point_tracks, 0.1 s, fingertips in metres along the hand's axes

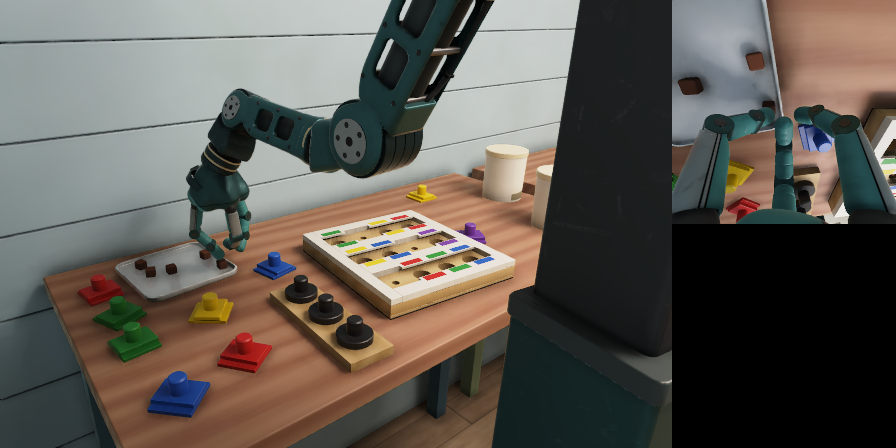R -182 45 889, 10 89 44, 99 -13 3, 19, tips 0 -21 152, 19 11 153, 9 -5 135. Base. Camera 411, 0 -93 -37
0: (216.5, 185.4, 0.836)
1: (219.5, 250.4, 0.888)
2: (241.6, 247.6, 0.889)
3 thumb: (0.000, -0.021, 0.152)
4 index: (0.019, 0.011, 0.153)
5 middle: (0.009, -0.005, 0.135)
base: (0.000, 0.000, 0.000)

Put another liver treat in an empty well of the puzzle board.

0: (216.5, 187.5, 0.836)
1: (220.4, 252.2, 0.889)
2: (242.7, 249.0, 0.890)
3 thumb: (0.000, -0.022, 0.152)
